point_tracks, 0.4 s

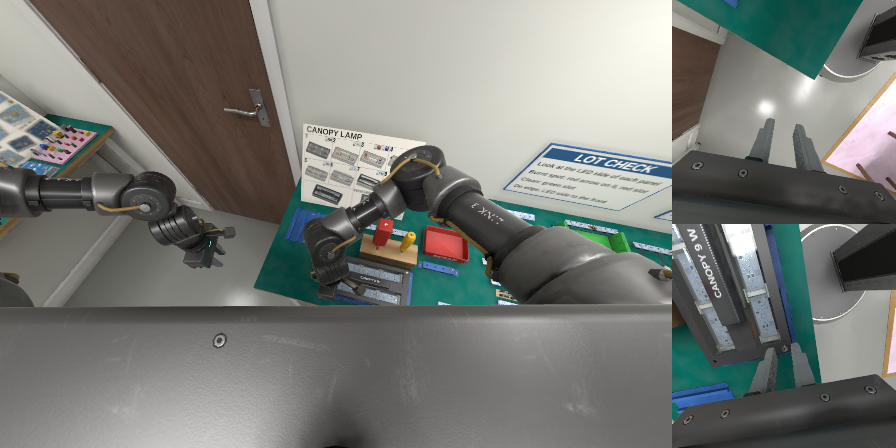R -15 197 706, 0 48 88, -25 85 -46, 21. L -351 102 674, 0 48 88, 1 88 -48, 27. Base. Camera 782, 0 -48 -88
0: (329.7, 275.0, 0.600)
1: (332.0, 279.2, 0.715)
2: (328.7, 291.9, 0.696)
10: (196.7, 240.7, 0.568)
11: (216.5, 264.6, 0.663)
12: (220.3, 249.7, 0.685)
base: (0.000, 0.000, 0.000)

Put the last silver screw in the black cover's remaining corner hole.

0: (358.0, 276.8, 0.585)
1: (355.8, 280.6, 0.700)
2: (352.9, 294.3, 0.680)
10: (196.7, 240.8, 0.569)
11: (216.5, 264.7, 0.663)
12: (220.3, 249.8, 0.685)
